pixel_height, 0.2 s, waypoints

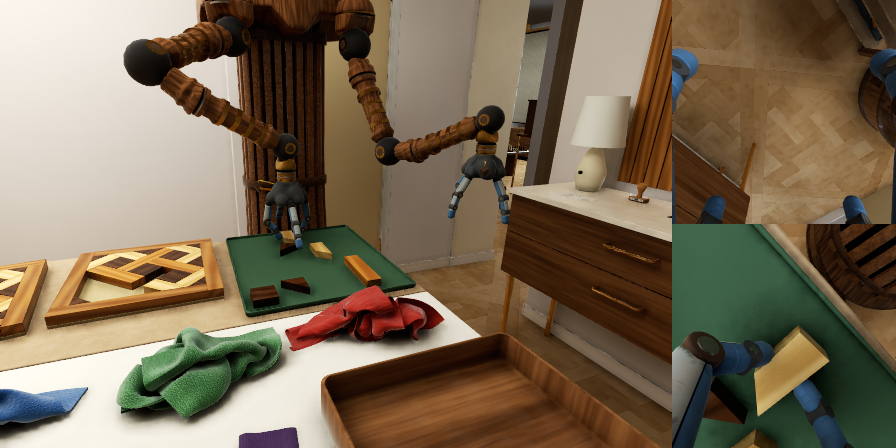R -153 435 1180, 0 100 0, 94 0 35, 35, tips 0 -28 178, 144 0 160, 0 27 178, -143 0 160. L 465 349 1193, 0 100 0, -90 0 -43, 195, tips 0 110 179, 110 0 179, 0 -110 179, -110 0 179. Base. Camera 466, 0 32 95, 100 -1 0

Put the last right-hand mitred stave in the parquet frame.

R287231037500501499485t500510495i488500510m500485492r513500509 L477208117500500500500 B501501500
